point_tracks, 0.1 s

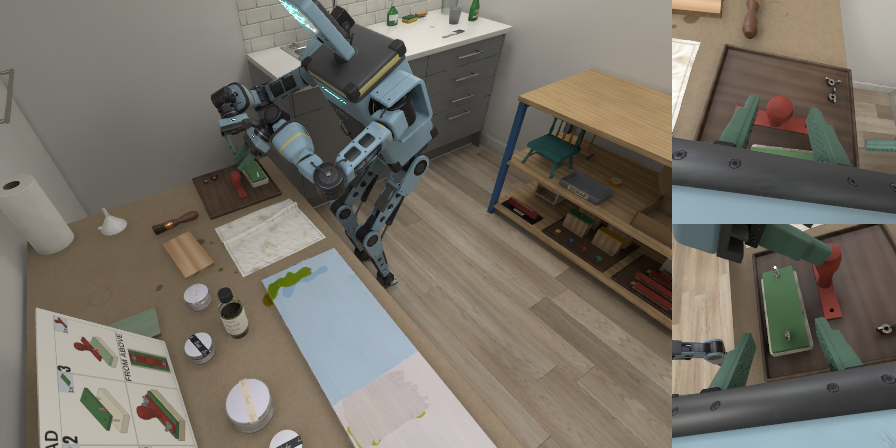R -346 -286 1445, 39 92 -7, -88 35 -33, 66. L -338 -213 1343, -67 72 19, -44 -59 68, 52. Base. Camera 845, -4 -73 -68
0: (231.0, 118.3, 1.454)
1: (253.7, 143.8, 1.459)
2: (231.8, 150.3, 1.431)
10: (259.8, 135.9, 1.320)
11: (235.4, 157.2, 1.367)
12: (241.0, 167.1, 1.318)
base: (0.000, 0.000, 0.000)

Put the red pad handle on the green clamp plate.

0: (229.3, 114.9, 1.456)
1: (252.0, 140.3, 1.462)
2: (230.2, 146.8, 1.434)
10: (259.8, 135.9, 1.319)
11: (235.4, 157.2, 1.367)
12: (241.0, 167.2, 1.318)
